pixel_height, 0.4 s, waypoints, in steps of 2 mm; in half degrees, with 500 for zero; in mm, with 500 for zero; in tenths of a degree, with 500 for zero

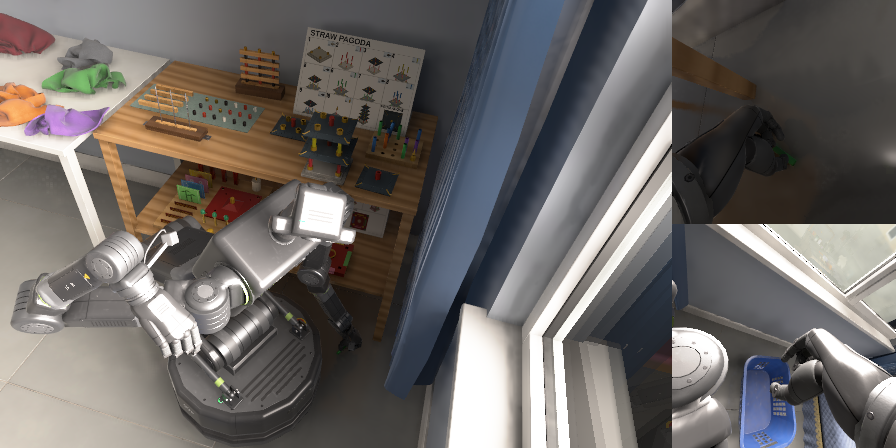R -230 857 518, 0 100 0, 84 0 -55, 23, tips 15 20 125, 15 73 125, 7 44 74, -10 40 66, -22 39 59. L 176 1733 1047, -31 95 -9, -89 -32 -33, 4, tips 4 -33 123, 18 -62 107, 6 -43 74, -10 -33 67, -31 -107 101. Base. Camera 1757, 6 70 71, 100 -8 0

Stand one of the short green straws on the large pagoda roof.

R181343450500500500500t500500500i500500500m500500500r500500500l500500500 L342351012502492502499t500500500i500500500m500500500r500501500l499495496
